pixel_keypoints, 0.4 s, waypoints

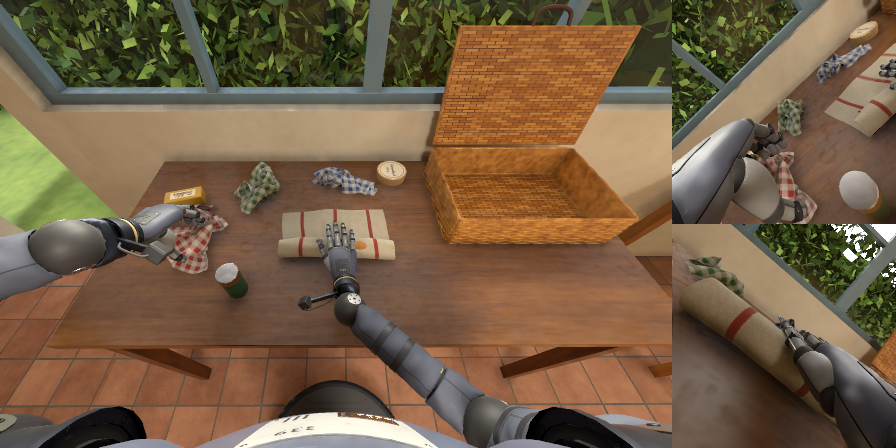R -4 106 773, -6 9 99, -9 -99 8, 30, tips 56 104 74, 27 144 97, 4 153 102, -17 145 98, -40 123 85. L -318 34 559, 3 47 88, -17 87 -46, 70, tips 15 -5 125, 21 -89 126, 4 -89 125, -13 -90 122, -27 -88 110. Base. Head 0 52. Camera 664, 0 -62 -79

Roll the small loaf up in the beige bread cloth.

R500547514498557512497533512t500500500i500500500m500500500r500499500l500500500 L319480501347548504363497498t500499500i500501500m500500500r500501500l499496498 B500500500 E499500
